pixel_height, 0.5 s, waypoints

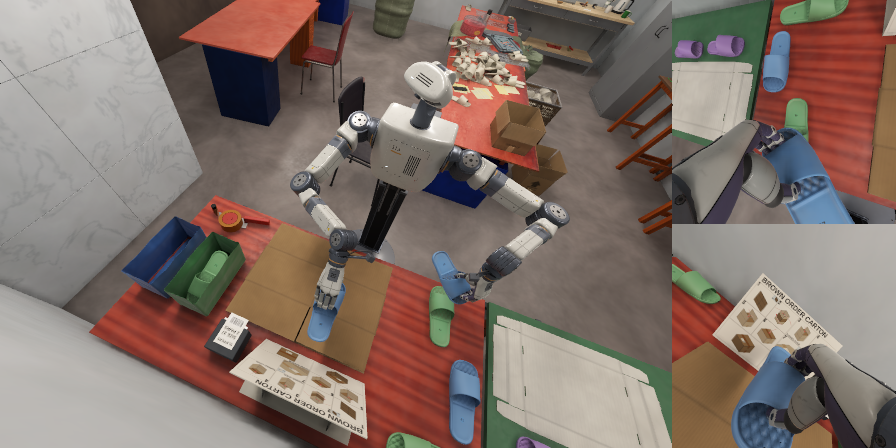R 82 888 313, -4 99 -13, -27 -13 -95, 51, tips 16 13 124, 21 80 125, 4 78 124, -12 84 121, -27 80 109. L 567 868 372, -22 84 50, -34 -54 76, 52, tips 15 -15 124, 21 -83 126, 4 -81 125, -13 -85 122, -28 -80 109. Base. Camera 1141, 9 81 58, 99 -11 0

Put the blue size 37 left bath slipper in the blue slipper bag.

R330296253500500500485t500509500i500495500m500501500r500498500l500500500 L459284273500500500486t500491499i500508500m500500500r500501500l500500500 B511335490
